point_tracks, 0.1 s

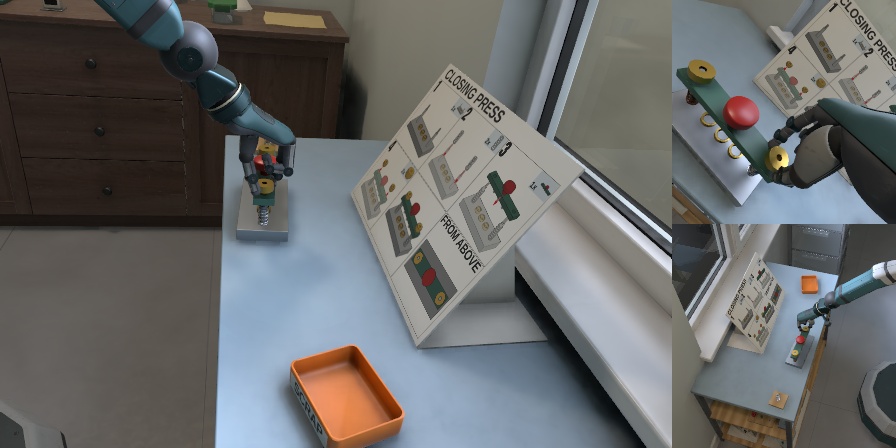R -110 -65 873, -10 85 51, 95 -7 29, 8, tips 3 29 124, 27 59 126, 7 44 71. Camera 502, 10 -85 -51
0: (268.5, 109.6, 0.811)
1: (256.9, 182.4, 0.869)
2: (274.2, 181.7, 0.877)
3: (0.003, 0.029, 0.124)
4: (0.027, 0.059, 0.126)
5: (0.007, 0.044, 0.071)

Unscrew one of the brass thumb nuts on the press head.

0: (268.7, 110.0, 0.812)
1: (258.7, 182.8, 0.870)
2: (272.9, 182.1, 0.877)
3: (-0.002, 0.030, 0.124)
4: (0.031, 0.057, 0.126)
5: (0.007, 0.044, 0.070)
